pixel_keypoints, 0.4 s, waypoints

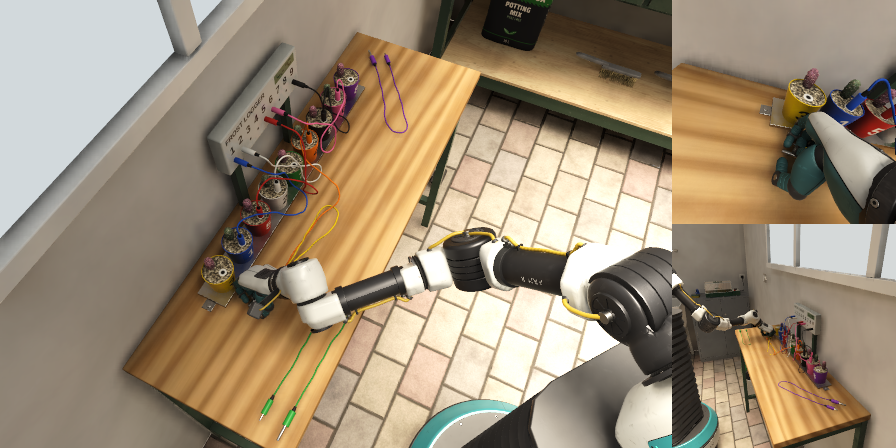R -183 180 1132, -20 68 71, -73 -59 35, 8, tips 18 31 106, 18 63 107, 7 44 74, -10 40 66, -21 39 60. Base. Camera 1064, -1 -51 -86

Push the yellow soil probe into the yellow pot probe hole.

R421573503421630502411616504t500500500i500500500m500500499r500500500l500500500
